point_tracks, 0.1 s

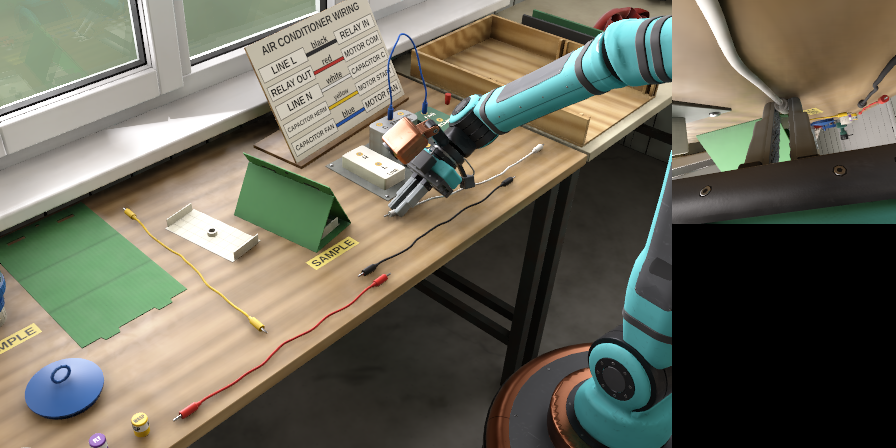R 121 -32 1490, -67 74 2, 53 51 -68, 10. Base. Camera 885, 0 -80 -60
0: (439.4, 160.4, 1.487)
1: (392.8, 202.5, 1.500)
2: (402.0, 210.2, 1.479)
base: (0.000, 0.000, 0.000)

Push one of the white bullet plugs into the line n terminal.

0: (438.7, 154.3, 1.467)
1: (392.7, 198.0, 1.477)
2: (399.0, 203.3, 1.463)
